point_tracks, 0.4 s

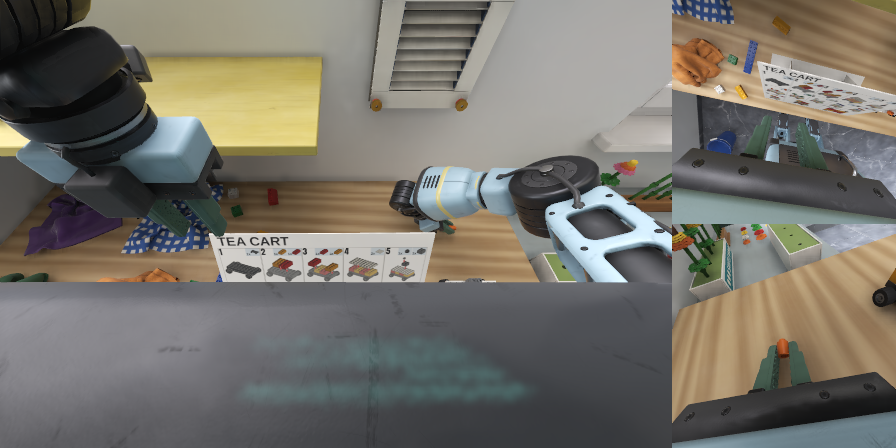R 354 11 702, 80 41 44, -13 83 -54, 15. L -162 1 263, 0 55 84, 100 0 0, 35. Base. Head 0 57. Camera 623, 0 -54 -84
0: (423.9, 209.9, 0.650)
1: (447.2, 222.0, 0.712)
2: (448.7, 231.3, 0.693)
10: (111.0, 133.5, 0.162)
11: (220.4, 223.5, 0.262)
12: (173.8, 223.7, 0.263)
base: (0.000, 0.000, 0.000)
head: (0.001, 0.994)

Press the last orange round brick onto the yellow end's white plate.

0: (421.9, 213.0, 0.662)
1: (445.8, 226.3, 0.719)
2: (446.7, 231.7, 0.708)
10: (111.1, 133.5, 0.162)
11: (220.6, 223.6, 0.262)
12: (174.0, 223.8, 0.262)
head: (0.002, 0.992)
